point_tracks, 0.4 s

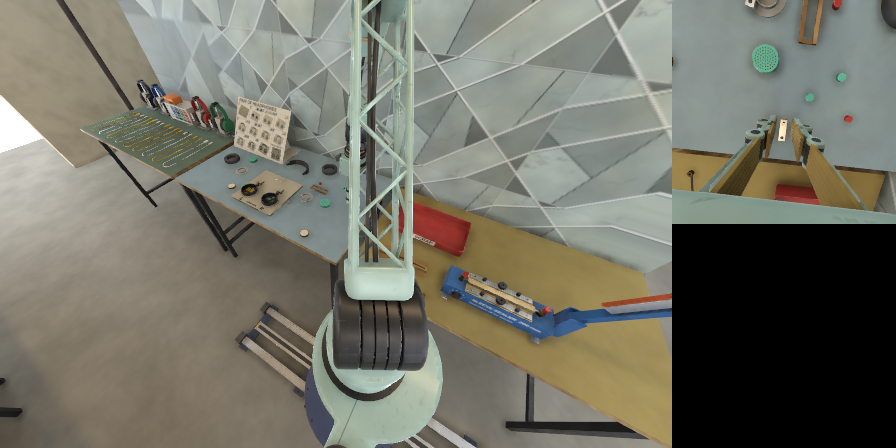R 77 -126 1082, 0 66 75, 53 -64 56, 29. Base. Camera 792, 0 -66 -75
0: (352.5, 176.8, 0.992)
1: (348.5, 199.9, 1.068)
2: (353.5, 194.1, 1.096)
base: (0.000, 0.000, 0.000)

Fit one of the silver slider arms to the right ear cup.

0: (352.2, 181.4, 1.012)
1: (348.3, 203.9, 1.089)
2: (353.1, 198.0, 1.117)
